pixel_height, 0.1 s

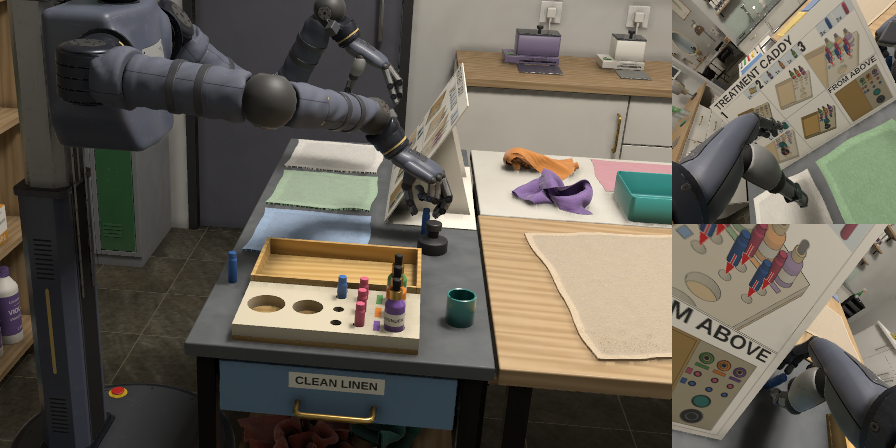R 205 633 1648, 7 100 -1, 97 -7 -22, 29, tips 15 25 124, 24 69 126, 6 69 125, -10 40 66, -22 39 60. L 99 489 1979, 0 100 0, -99 0 11, 96, tips 15 12 123, 21 -106 124, 4 -106 125, -12 -107 122, -28 -104 102. Base. Camera 689, 1 38 93, 100 -4 0

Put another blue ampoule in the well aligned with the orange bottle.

R425209056500500500490t501506500i500495500m500496499r500500499l500500499 L370097200 B500500500
